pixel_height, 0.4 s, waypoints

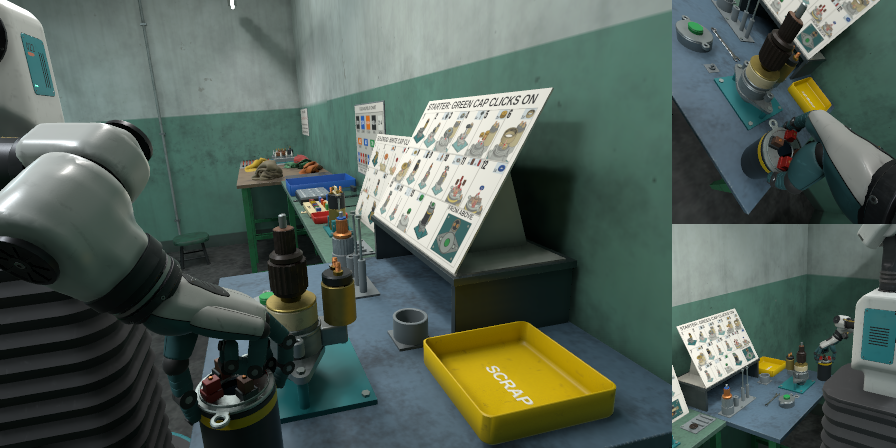R -121 253 349, 0 100 0, 80 0 60, 69, tips 15 10 124, 24 95 127, 6 94 125, -10 42 56, -22 42 51. Base. Camera 361, -2 25 97, 100 7 0

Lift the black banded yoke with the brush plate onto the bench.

R229386113500500500485t504539490i499487502m500475496r500500500l501499500 B500500500
